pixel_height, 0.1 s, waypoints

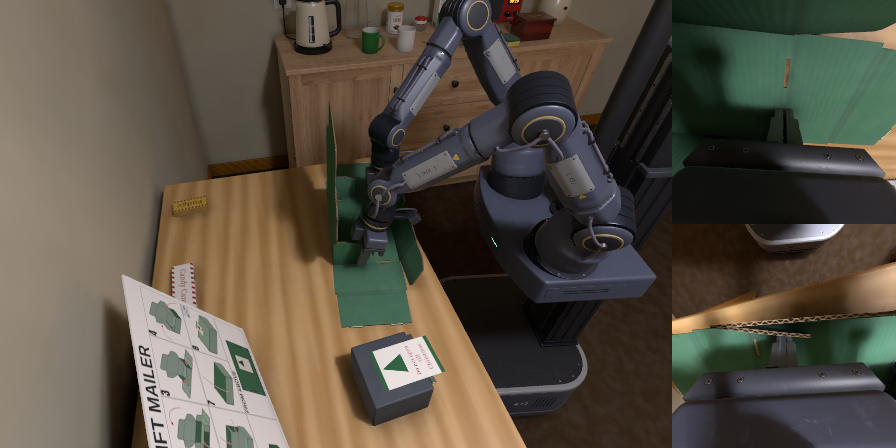R 116 735 873, 0 100 0, 7 0 -100, 0. L 56 742 669, -21 98 -2, 8 0 -100, 2. Base. Camera 758, -1 68 73, 100 1 0

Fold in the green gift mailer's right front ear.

R374180096499500501500 L361262007500501500498 B500500500
